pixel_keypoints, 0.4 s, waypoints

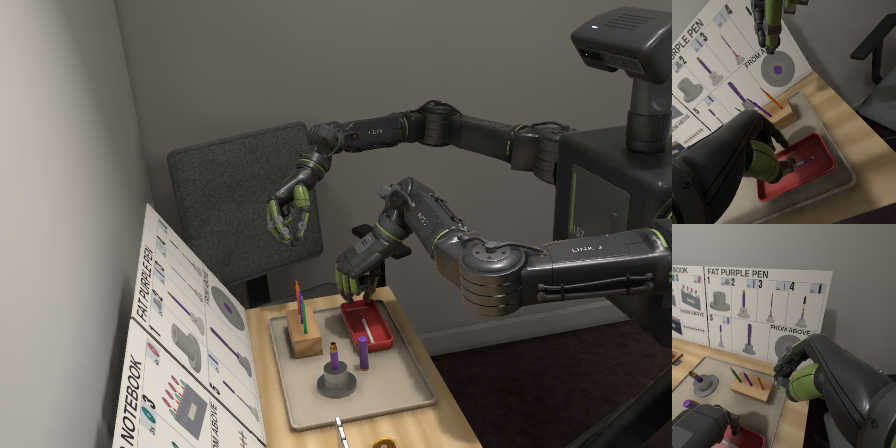R -81 22 1308, 19 95 -24, -98 15 -16, 1, tips 15 40 123, 24 56 125, 5 56 125, -10 43 56, -22 42 51. L 42 139 1298, 5 90 44, 97 -15 20, 8, tips 15 -30 124, 15 -63 125, 6 -44 73, -10 -41 65, -21 -39 59. Base. Camera 723, -7 -91 -41

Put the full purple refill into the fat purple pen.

R447429500461515499453517500t502512495i498493498m500494498r500499500l501499501 L493492429497567450485572449t500500500i500501500m500500501r500501501l500500500 B500500500
